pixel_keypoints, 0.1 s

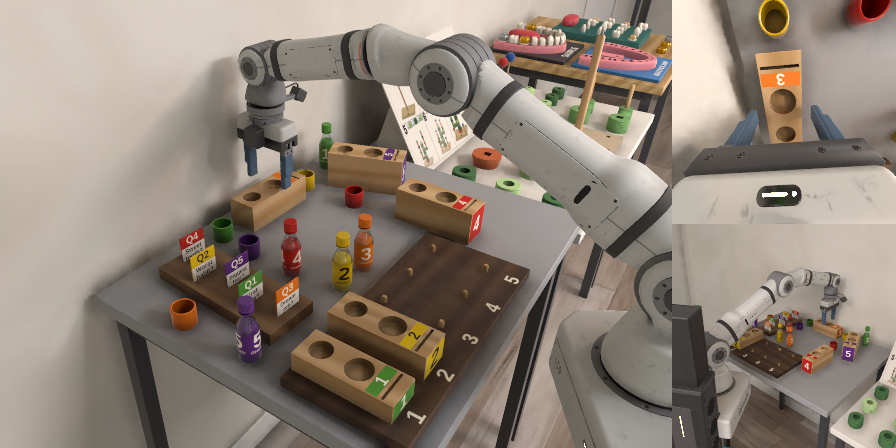R -132 -95 1171, -2 84 55, 81 33 -48, 76. Base. Camera 1417, 1 -84 -54

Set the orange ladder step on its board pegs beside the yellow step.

R430349506414423506450445505
